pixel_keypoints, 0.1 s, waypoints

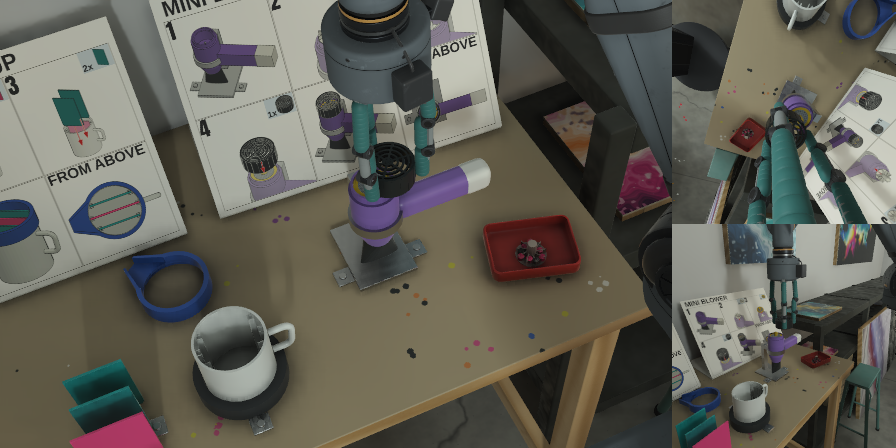R 56 -63 960, 11 62 78, -99 6 8, 57. Camera 938, -9 -61 -79

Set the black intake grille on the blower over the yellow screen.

R525270517564387518503398514
